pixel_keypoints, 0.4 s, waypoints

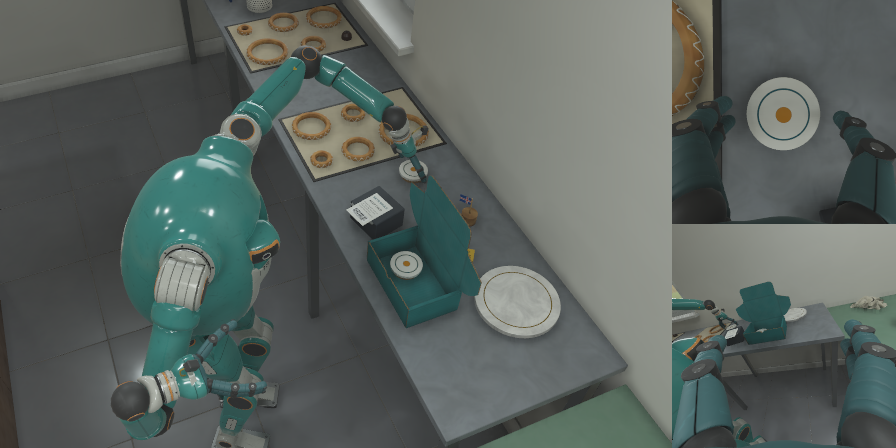R -187 271 1405, 87 -28 40, 45 79 -42, 126, tips 0 -75 146, 12 74 147, -12 74 147. L 245 -185 2170, 33 51 80, 39 69 -60, 112, tips 0 65 146, 12 -64 147, -12 -64 147. Base. Camera 1548, 1 -66 -75

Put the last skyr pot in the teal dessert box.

R352729500 L566385507583434511568403502t500487500i500521500m500521500
